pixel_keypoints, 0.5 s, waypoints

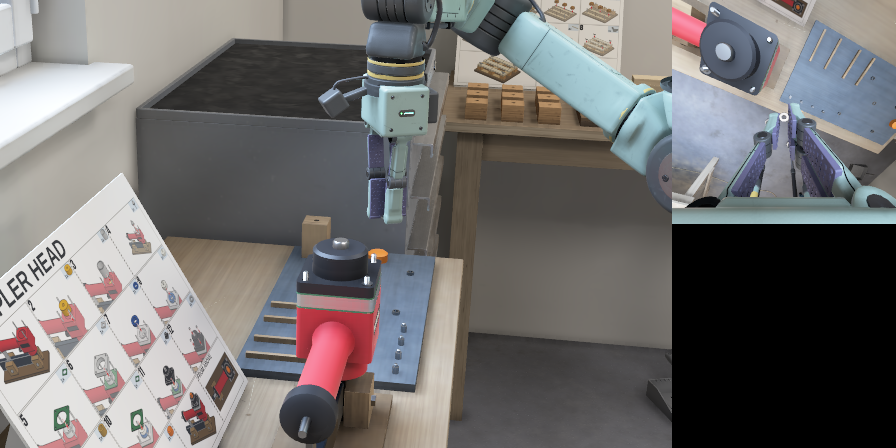R 63 -21 1220, -2 94 35, -27 -34 90, 10. Base. Camera 628, 3 -94 -34

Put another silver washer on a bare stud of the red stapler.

R546362465545524468538512465
